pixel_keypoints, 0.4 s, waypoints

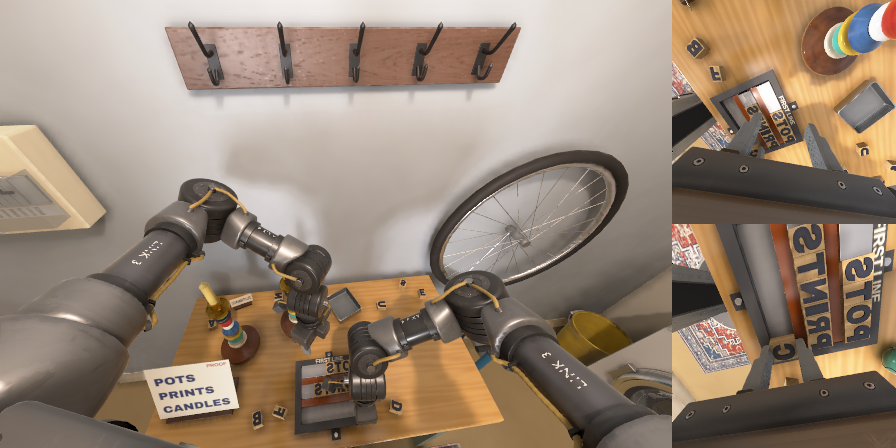R 65 490 624, 0 76 65, -11 -65 76, 33. L -60 320 639, 1 76 65, 49 -57 66, 60. Base. Camera 828, 0 -76 -65

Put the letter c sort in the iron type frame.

R526749509524775529522761489 L474638500485651500469689500 B500500500
